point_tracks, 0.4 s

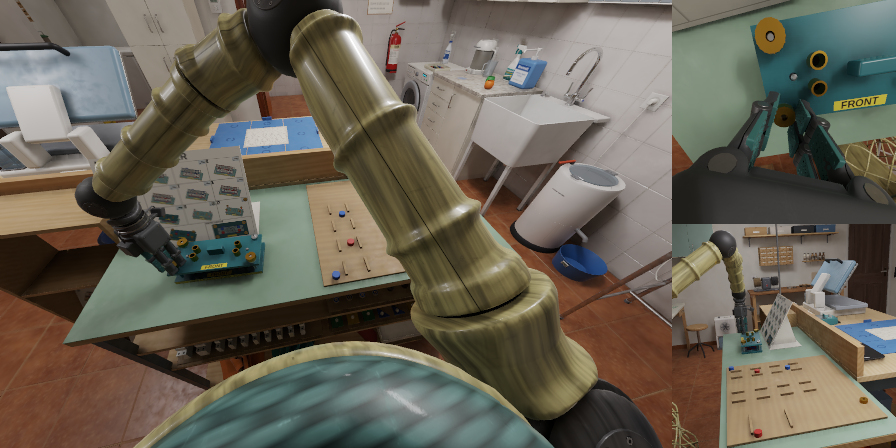R -453 107 612, 1 70 72, 96 20 -21, 23. Base. Head -19 46. Camera 597, 0 -70 -71
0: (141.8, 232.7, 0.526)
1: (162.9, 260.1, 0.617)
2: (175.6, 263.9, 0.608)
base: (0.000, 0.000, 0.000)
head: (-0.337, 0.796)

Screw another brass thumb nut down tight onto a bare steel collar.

0: (140.8, 233.6, 0.526)
1: (167.0, 255.7, 0.628)
2: (170.6, 270.2, 0.595)
